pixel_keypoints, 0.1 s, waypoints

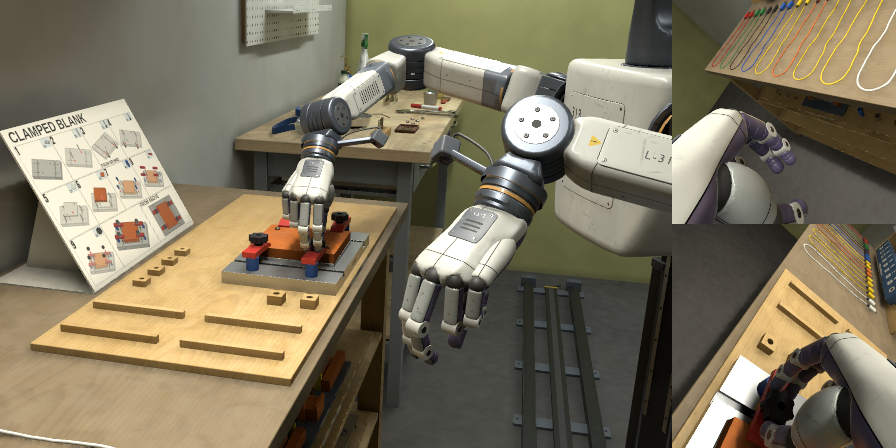R -34 28 1328, -3 97 25, -23 24 -94, 28, tips 15 24 125, 24 67 126, 6 67 126, -10 40 66, -21 39 59. L 103 115 768, -7 96 28, 73 -14 67, 32, tips 15 -23 124, 23 -70 126, 6 -70 125, -10 -40 66, -22 -39 59. Base. Camera 494, 3 -96 -29

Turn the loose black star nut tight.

R481420501481520495476526507t504541481i497478492m499478489r500500495l501501497 L614499501618664498586682502t500500500i500500499m500500500r500500500l500500499 B500500500
